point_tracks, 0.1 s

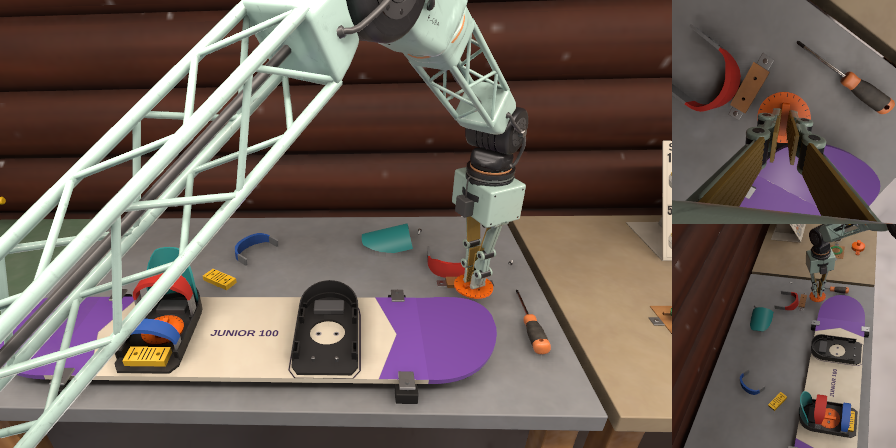R 305 113 1035, 4 86 51, 37 47 -80, 10. Camera 717, -3 -86 -51
0: (480.8, 228.1, 0.973)
1: (469.9, 270.9, 1.047)
2: (478.4, 278.6, 1.023)

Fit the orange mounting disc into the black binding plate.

0: (481.1, 226.7, 0.972)
1: (471.5, 271.0, 1.041)
2: (477.1, 276.1, 1.025)
